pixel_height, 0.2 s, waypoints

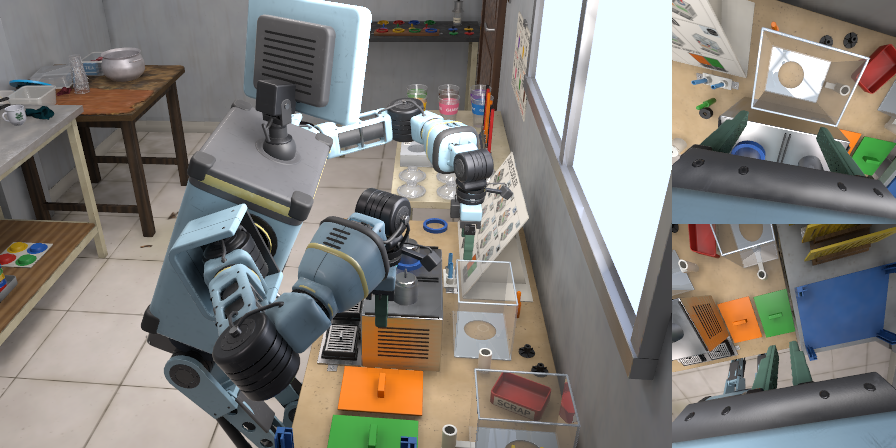R 58 728 939, -1 100 0, -13 0 -99, 17. L 291 852 1374, 0 100 0, -12 0 -99, 96. Base. Camera 1109, -2 50 87, 100 3 0

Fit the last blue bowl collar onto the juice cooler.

R379313383500500500500 L465242258500500500500 B519493500
